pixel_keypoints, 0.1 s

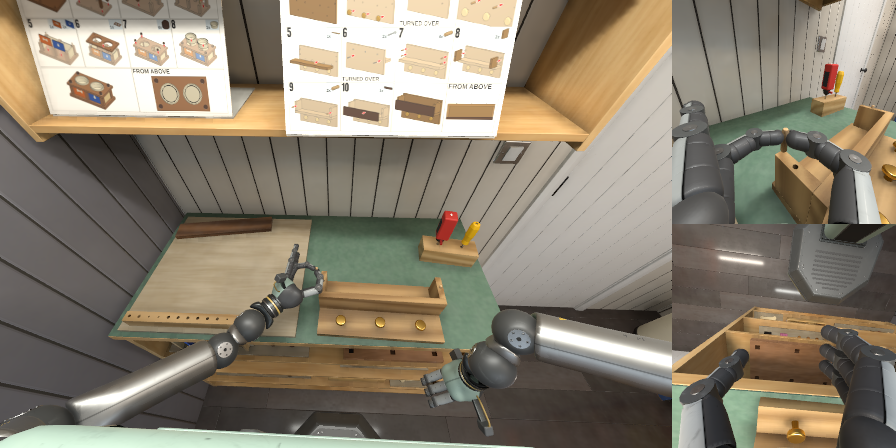R 288 420 623, 0 69 73, -99 11 -11, 83, tips 0 -51 145, 23 50 147, 0 49 147, -23 50 147. L -57 133 731, 69 -53 49, 72 54 -44, 2, tips 0 12 129, 23 -91 139, 0 -8 130, -23 -92 138. Base. Head 2 47. Camera 1643, 0 -68 -73

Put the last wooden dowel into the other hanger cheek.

R629728500630738501590749499t500500500i500500500m500500500r500500500 L453609514486570516483566510t500498498i500500500m500505497r500500500 B500500500 E499500
